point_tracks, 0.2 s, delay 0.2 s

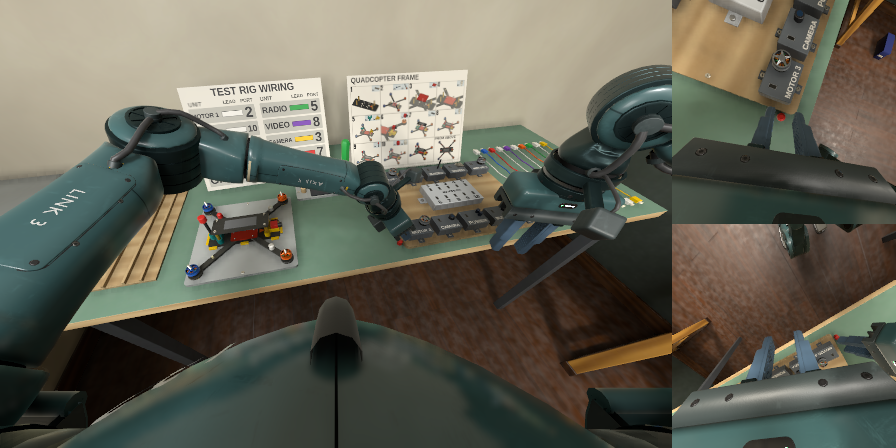R 284 32 366, 0 67 74, -99 -12 11, 28. L 164 16 554, 50 42 76, 35 70 -62, 26. Base. Head 0 48. Camera 479, 0 -67 -74
0: (565.2, 183.6, 0.277)
1: (525.0, 244.4, 0.363)
2: (493.4, 240.5, 0.368)
10: (385.3, 206.3, 0.464)
11: (406.3, 236.4, 0.540)
12: (396.4, 223.1, 0.569)
base: (0.000, 0.000, 0.000)
head: (0.001, 0.837)

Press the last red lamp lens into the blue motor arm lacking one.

0: (564.7, 183.5, 0.277)
1: (524.7, 244.3, 0.363)
2: (493.1, 240.4, 0.369)
10: (382.8, 215.1, 0.483)
11: (403.4, 243.0, 0.559)
12: (393.9, 229.8, 0.588)
